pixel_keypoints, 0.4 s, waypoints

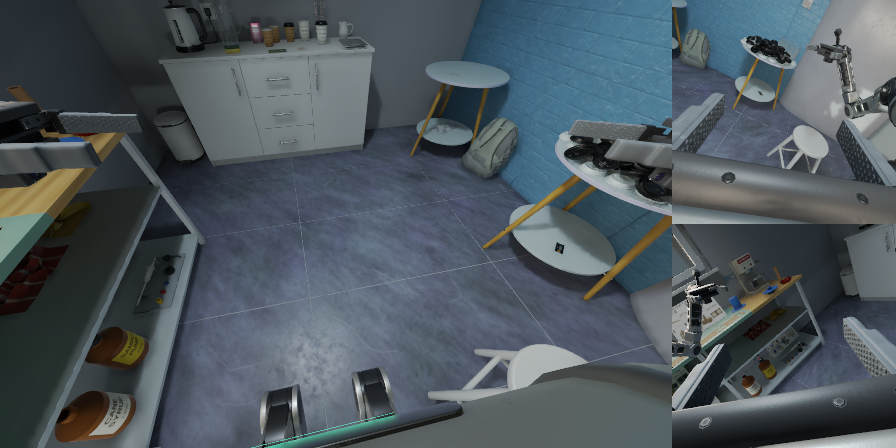R 339 -110 286, -91 -27 33, 42 -52 74, 110. L -243 -93 239, 94 -14 30, 32 57 -76, 110. Base. Head -10 49. Camera 1182, 0 -65 -76

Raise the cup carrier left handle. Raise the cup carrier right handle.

R882393498790391499742355499 L123372498 B511501638
